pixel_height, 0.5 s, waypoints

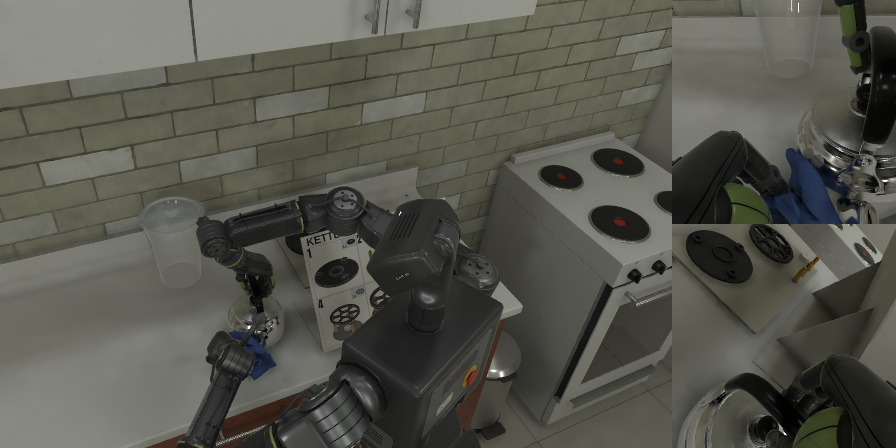R -155 1059 1037, -6 100 -8, 84 9 53, 6, tips 16 39 123, 21 64 125, 4 56 123, -13 59 122, -28 62 109. L -174 1166 933, 32 85 43, 81 -1 -59, 3, tips 8 -34 125, 22 -48 125, 3 -56 128, -13 -48 122, -28 -48 109. Base. Camera 1206, 3 63 78, 100 -5 0

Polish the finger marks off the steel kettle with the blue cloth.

R252288146503500495527t499484501i500507500m500514501r500513500l499511500 L240350039500500500497t508479494i498508496m502510495r500501500 B500500500
